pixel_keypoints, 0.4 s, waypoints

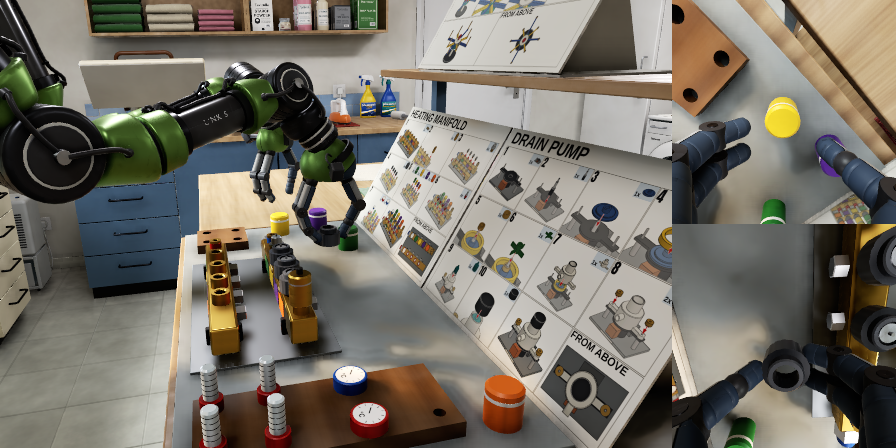R -11 11 884, 1 96 30, -96 9 -27, 29, tips 0 -23 145, 12 23 146, -12 23 146. L -124 -71 1147, 2 95 30, 58 -26 77, 54, tips 0 36 145, 12 -35 146, -12 -35 146. Base. Camera 377, -2 -95 -30

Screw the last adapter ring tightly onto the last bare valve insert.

R444373501455479502437484496t500511497i500491497m500492497 L439366500454444502429455498t500500500i500500500m500500500 B500500500
